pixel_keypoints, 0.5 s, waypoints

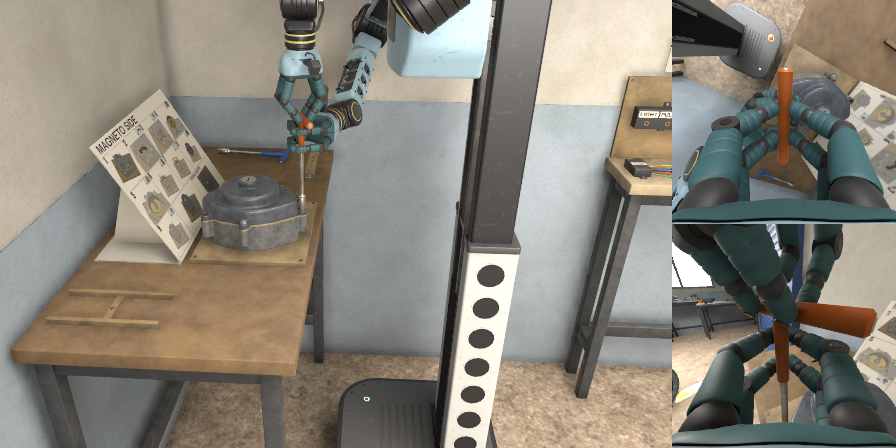R -80 -174 1224, -45 39 -80, -89 -21 40, 0, tips 19 -8 130, 19 5 130, -19 7 130, -19 -6 130. L -71 -225 1205, -1 88 47, -93 17 -34, 7, tips 19 12 130, 19 -11 131, -19 -12 130, -19 11 130. Base. Camera 1520, 0 -88 -47

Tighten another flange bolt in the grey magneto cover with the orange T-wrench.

R488352500465375500457373500t500502500i500496499m500496499r500504499 L464246500460335504469335496t500480489i500535476m500533478r500466477 B500500500
